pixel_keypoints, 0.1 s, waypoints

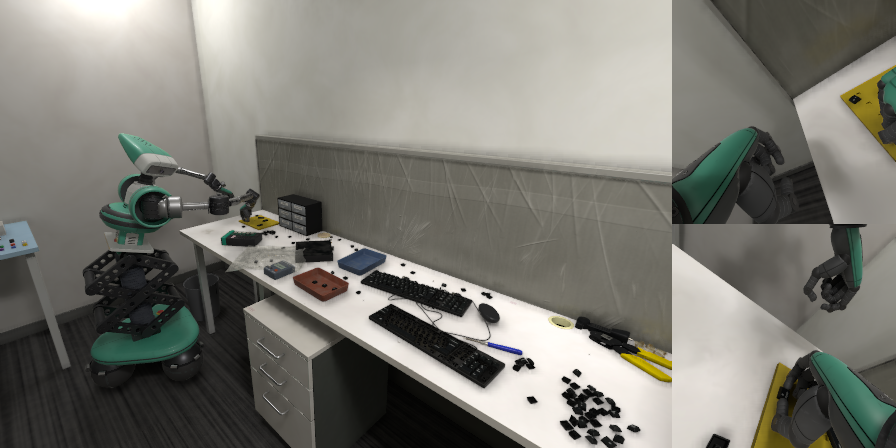R -569 -12 2193, 1 94 33, -63 -25 73, 4, tips 17 33 106, 18 61 108, 7 43 74, -10 40 66, -21 39 60. L -709 -121 2293, 1 95 32, -56 27 -78, 10, tips 18 -29 106, 18 -64 108, 6 -43 74, -10 -40 66, -21 -39 60. Base. Camera 702, -1 -94 -33

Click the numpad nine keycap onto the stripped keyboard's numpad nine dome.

R408469500410496502410496498t500500500i500498499m500500497r500500498l500500498 L390445500391472500394470500t500501499i500501500m500500500r500500500l500500500 B500500500
